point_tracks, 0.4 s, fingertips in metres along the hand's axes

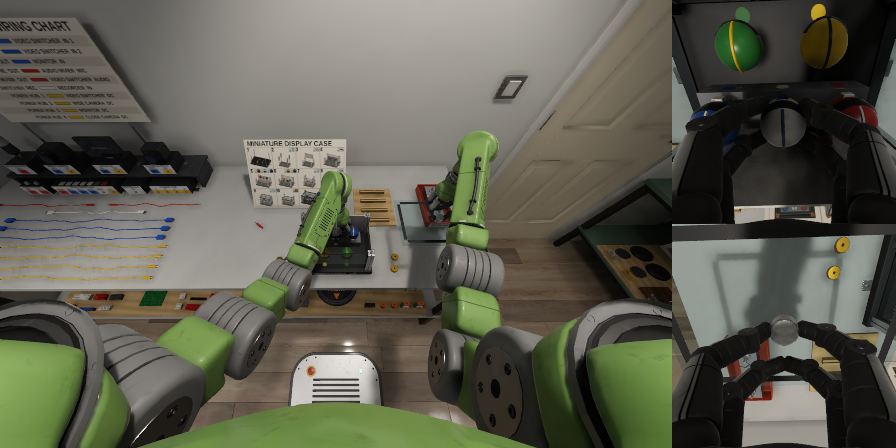R 345 -38 752, 0 57 82, -100 0 0, 20, tips 18 -17 145, 18 19 146, -18 5 141, -18 -4 141. L -2 33 859, -1 57 82, -100 -5 3, 27, tips 19 21 146, 18 -22 146, -18 -23 146, -18 23 146. Base. Head 0 55. Camera 818, 0 -57 -82
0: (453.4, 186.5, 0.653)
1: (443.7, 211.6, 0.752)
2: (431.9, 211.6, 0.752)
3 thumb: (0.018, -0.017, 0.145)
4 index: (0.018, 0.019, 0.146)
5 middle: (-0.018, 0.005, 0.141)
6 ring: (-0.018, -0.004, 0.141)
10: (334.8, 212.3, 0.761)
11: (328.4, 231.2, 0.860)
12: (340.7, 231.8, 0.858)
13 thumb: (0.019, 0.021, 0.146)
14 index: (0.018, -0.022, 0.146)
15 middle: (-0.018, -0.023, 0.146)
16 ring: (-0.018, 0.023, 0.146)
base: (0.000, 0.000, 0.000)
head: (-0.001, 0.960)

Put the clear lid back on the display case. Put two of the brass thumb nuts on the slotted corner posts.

0: (451.8, 186.3, 0.652)
1: (440.1, 211.5, 0.750)
2: (432.6, 211.5, 0.750)
3 thumb: (0.018, 0.018, 0.125)
4 index: (0.019, -0.031, 0.109)
5 middle: (-0.018, -0.028, 0.116)
6 ring: (-0.018, 0.028, 0.116)
10: (334.7, 206.6, 0.735)
11: (327.2, 226.7, 0.834)
12: (341.8, 227.4, 0.833)
13 thumb: (0.019, 0.024, 0.146)
14 index: (0.018, -0.025, 0.146)
15 middle: (-0.018, -0.026, 0.146)
16 ring: (-0.018, 0.025, 0.146)
head: (-0.003, 0.960)
